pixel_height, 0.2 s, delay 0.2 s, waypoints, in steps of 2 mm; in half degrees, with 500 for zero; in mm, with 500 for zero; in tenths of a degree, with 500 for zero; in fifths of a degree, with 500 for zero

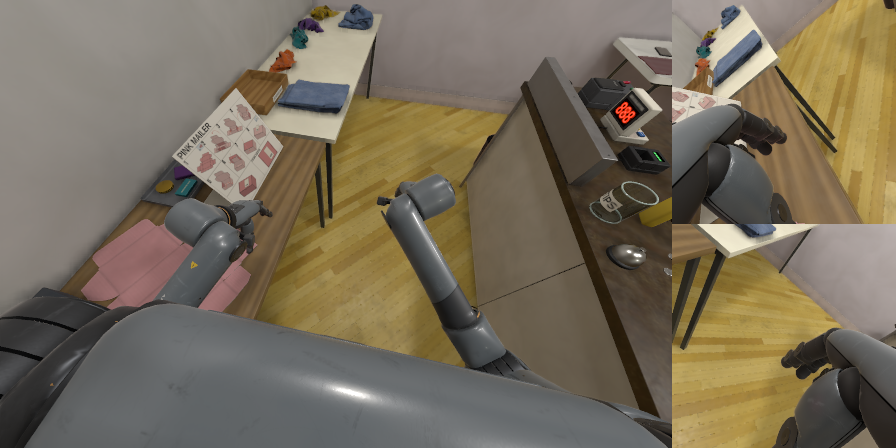R 189 533 382, 0 100 0, 20 0 98, 96, tips 17 -13 122, 29 106 123, 6 107 125, -18 107 121. L -216 535 316, 0 100 0, -20 0 -98, 96, tips 17 13 122, 29 -106 123, 6 -107 125, -18 -107 121. Base. Head 12 58. Camera 1523, 0 85 53, 100 0 0

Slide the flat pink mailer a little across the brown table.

R399209495500500500500 L257228494500500500500 B501500519
